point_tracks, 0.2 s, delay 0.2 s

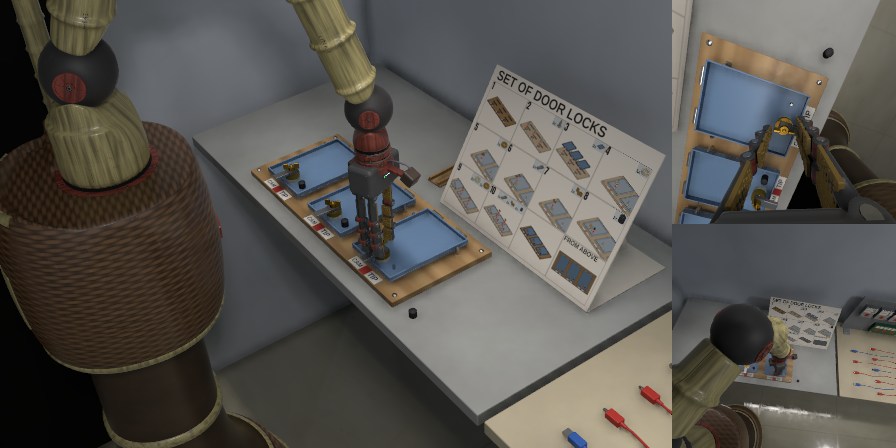R 82 25 1716, 10 79 60, -60 53 -60, 40. Base. Camera 1959, -10 -79 -61
0: (374.6, 183.8, 1.644)
1: (388.5, 228.0, 1.734)
2: (370.2, 245.5, 1.698)
base: (0.000, 0.000, 0.000)

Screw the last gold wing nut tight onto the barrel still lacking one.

0: (374.3, 183.8, 1.644)
1: (380.3, 233.3, 1.724)
2: (378.2, 240.0, 1.709)
